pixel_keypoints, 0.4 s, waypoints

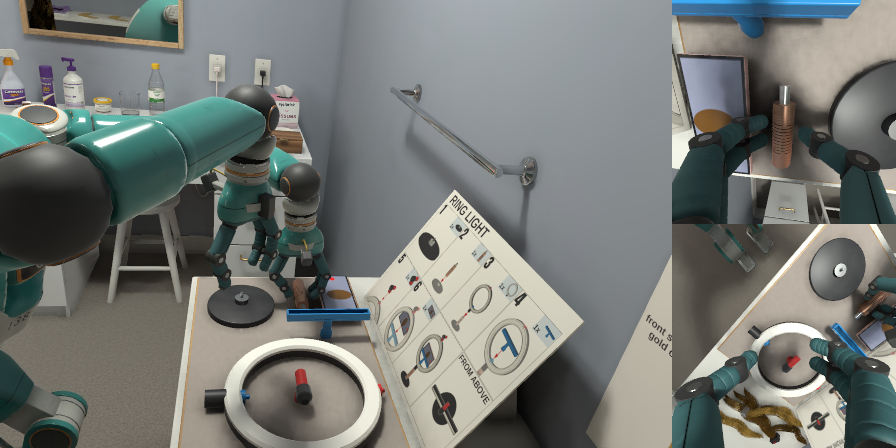R -138 66 740, -12 88 46, 53 -33 78, 57, tips 0 -38 145, 12 36 147, -12 36 147. L -72 134 1006, -3 89 45, -98 5 -17, 32, tips 0 24 144, 12 -25 146, -12 -25 146. Base. Camera 1372, 12 -89 -44

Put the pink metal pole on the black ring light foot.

R410456500388582498424549502t500500501i500500500m500500500 L464524504453603505474601503t500495500i500506500m500506500 B500500500
